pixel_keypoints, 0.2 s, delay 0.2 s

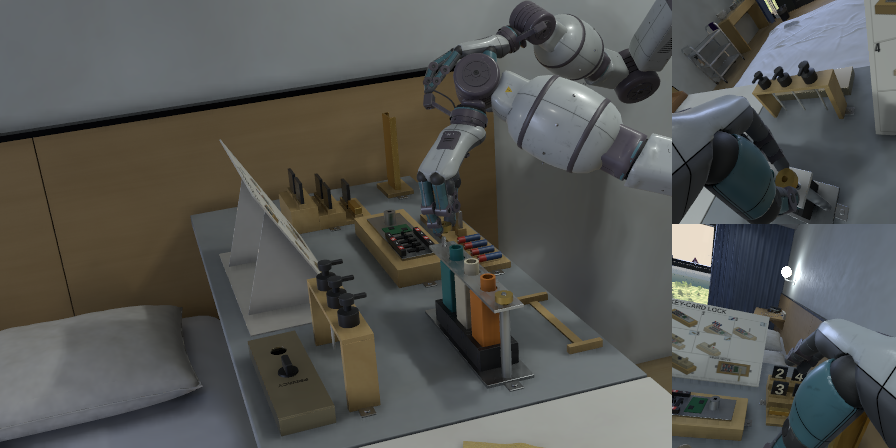R 286 -296 1983, -30 95 -4, -95 -30 -7, 119, tips 21 -14 152, 30 130 154, 6 130 154. L 190 -5 1519, 10 93 36, 55 -36 76, 9, tips 22 -37 153, 23 -79 155, 9 -55 78. Camera 737, -10 -93 -36

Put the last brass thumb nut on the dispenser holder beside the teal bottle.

R637234500t500500500i500500500m500500500 L601404500608498498603505503t501492498i502508498m500501501
